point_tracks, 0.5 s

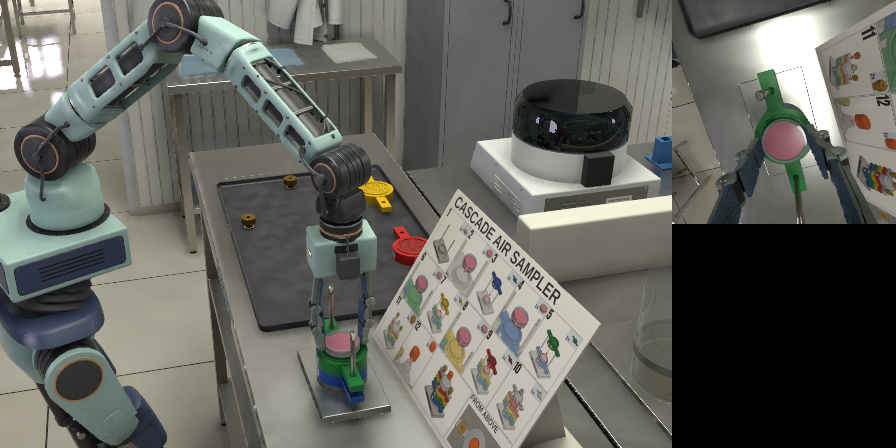R 9 170 1405, 1 88 48, 97 -12 21, 56. Base. Camera 910, -1 -88 -47
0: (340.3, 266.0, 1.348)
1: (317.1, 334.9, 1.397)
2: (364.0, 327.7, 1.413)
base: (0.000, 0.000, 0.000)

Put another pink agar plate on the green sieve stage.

0: (340.3, 268.5, 1.350)
1: (318.3, 337.1, 1.400)
2: (362.8, 330.2, 1.415)
